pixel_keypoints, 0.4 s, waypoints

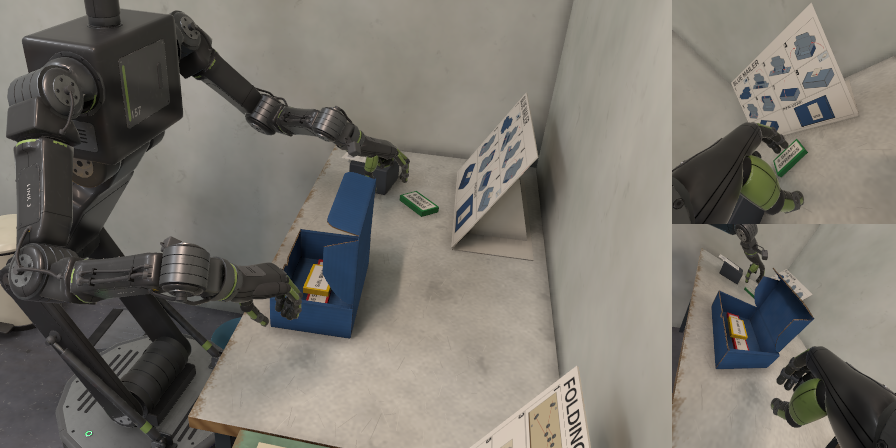R -108 151 1084, 19 75 63, 76 -52 39, 20, tips 15 29 124, 21 64 125, 4 64 126, -12 65 121, -28 67 109. L 129 -104 1580, 22 79 57, -92 36 -14, 64, tips 15 -7 124, 24 -86 126, 6 -87 125, -10 -40 66, -22 -39 59. Base. Camera 1614, 4 -85 -52

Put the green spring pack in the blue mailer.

R417556500427640501444622499t500500500i500500501m500500500r500500500l500500500 L581361536574432534603408541t500500500i500500500m500500500r499500500l500501500 B500500500
